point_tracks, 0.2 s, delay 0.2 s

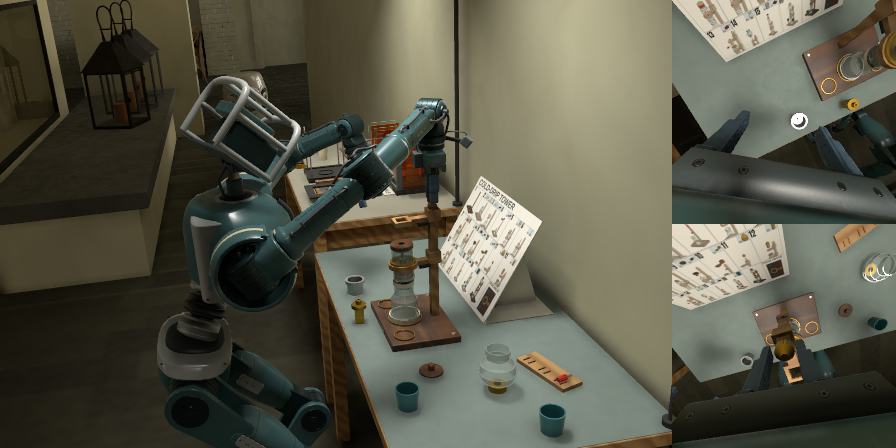R 236 -70 1720, 6 94 35, 9 34 -94, 33. L 98 -75 1983, 28 93 23, -48 34 -81, 92. Base. Camera 897, -7 -93 -35
0: (430.2, 146.9, 1.679)
1: (428.8, 191.3, 1.745)
2: (433.5, 197.8, 1.696)
10: (358.0, 156.2, 1.956)
11: (360.8, 202.9, 1.937)
12: (378.1, 190.6, 2.028)
base: (0.000, 0.000, 0.000)

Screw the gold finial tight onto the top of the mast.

0: (430.3, 147.1, 1.679)
1: (421.8, 193.2, 1.735)
2: (440.8, 196.0, 1.705)
10: (358.1, 156.3, 1.956)
11: (360.9, 203.0, 1.937)
12: (378.2, 190.8, 2.028)
